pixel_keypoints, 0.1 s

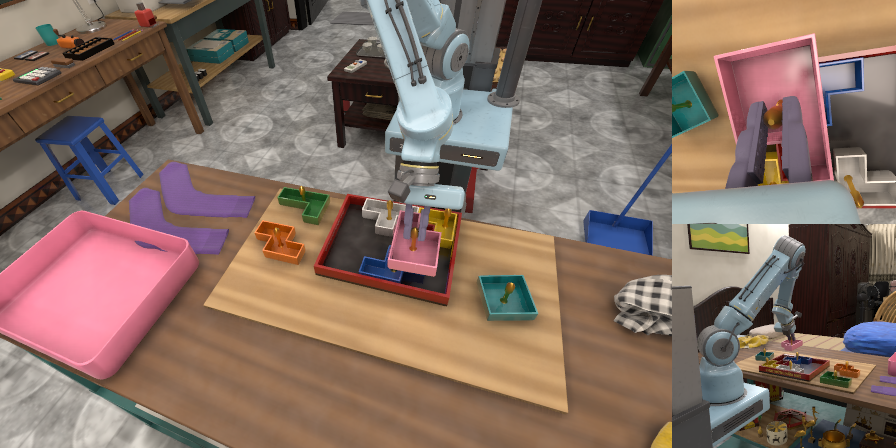R 133 14 633, -6 96 26, -96 -13 26, 13. Base. Camera 625, -8 -69 -72

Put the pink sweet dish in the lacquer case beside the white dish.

R558387558558485557544483554 B500500500
